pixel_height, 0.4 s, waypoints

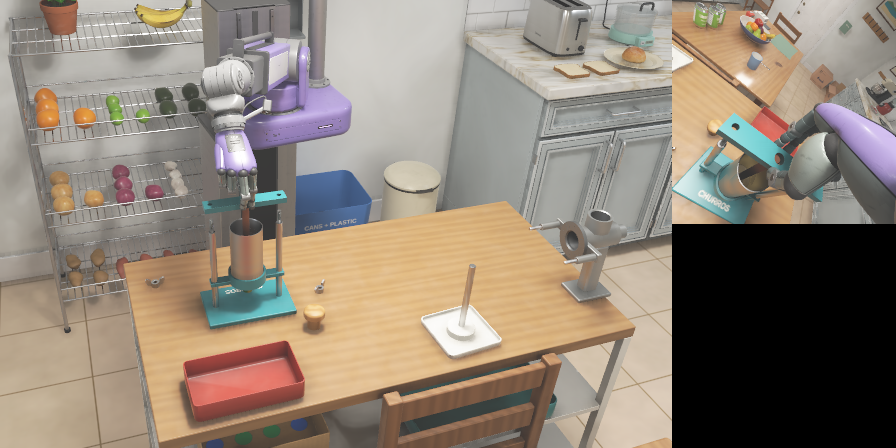R -146 761 1232, 0 100 0, 32 0 -95, 26, tips 15 26 123, 24 67 123, 7 67 124, -8 29 68, -17 31 60. Base. Camera 1039, 3 55 83, 100 -5 0

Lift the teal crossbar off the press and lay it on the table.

R226182288500500500486t501509498i499494499m500495499r500500500l501499502 B500500500
